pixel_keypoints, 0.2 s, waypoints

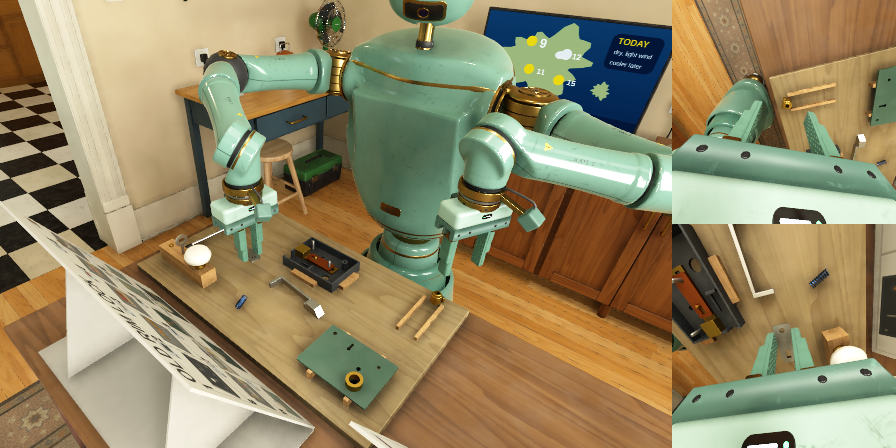R -164 52 771, -4 83 55, -71 37 -60, 21. L 212 65 680, -4 83 56, -91 20 -36, 60. Base. Camera 551, 4 -83 -56

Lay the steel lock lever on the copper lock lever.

R434454507442531500434538516 L640464500 B500500500
